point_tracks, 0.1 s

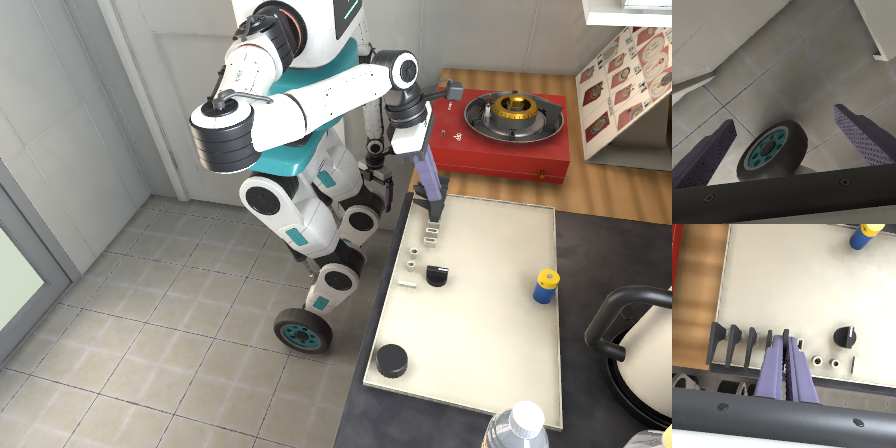R 190 -63 923, 38 72 58, -28 68 -67, 5. L 147 -88 1838, 4 75 66, 70 45 -56, 128. Base. Camera 1512, -8 -72 -69
0: (416.2, 139.5, 0.854)
1: (434.3, 186.5, 0.932)
2: (432.4, 194.8, 0.915)
10: (373.7, 174.6, 1.759)
11: (387.7, 208.4, 1.797)
12: (359.3, 192.0, 1.880)
base: (0.000, 0.000, 0.000)

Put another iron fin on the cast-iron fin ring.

0: (428.0, 117.2, 0.844)
1: (444.5, 167.0, 0.922)
2: (443.5, 173.5, 0.908)
10: (373.7, 174.6, 1.759)
11: (387.7, 208.5, 1.797)
12: (359.3, 192.0, 1.880)
